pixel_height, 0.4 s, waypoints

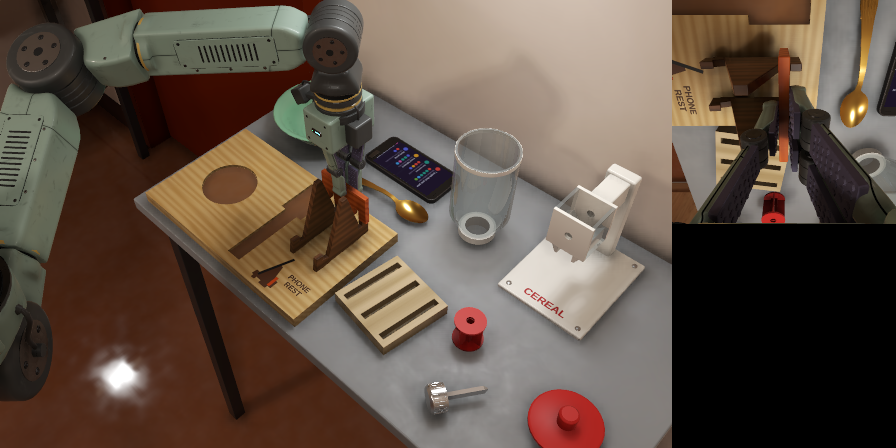R -24 732 738, 1 100 -1, 71 0 70, 7. Base. Camera 853, -4 74 67, 100 5 0

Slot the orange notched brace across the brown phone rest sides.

R344189104500500500493
